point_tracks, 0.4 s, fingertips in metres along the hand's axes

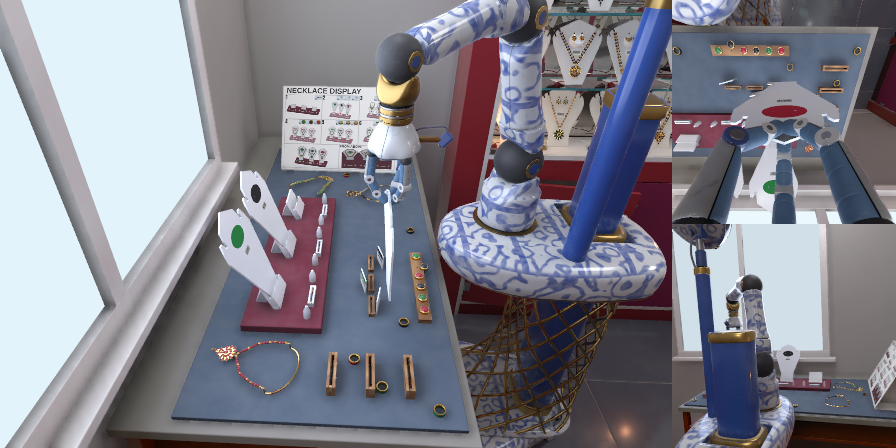R 104 -53 833, 1 84 55, -54 47 -70, 1, tips 0 -8 146, 6 2 146, -9 5 147. Base. Camera 1602, -1 -84 -55
0: (393.7, 135.3, 0.767)
1: (392.3, 192.8, 0.840)
2: (387.4, 197.4, 0.826)
3 thumb: (0.000, -0.008, 0.146)
4 index: (0.006, 0.002, 0.146)
5 middle: (-0.009, 0.005, 0.147)
base: (0.000, 0.000, 0.000)

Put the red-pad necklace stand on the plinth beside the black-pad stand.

0: (393.9, 135.1, 0.767)
1: (392.4, 192.7, 0.840)
2: (387.6, 197.2, 0.826)
3 thumb: (0.000, 0.002, 0.140)
4 index: (-0.008, -0.002, 0.138)
5 middle: (0.007, -0.006, 0.136)
base: (-0.012, -0.077, 0.000)
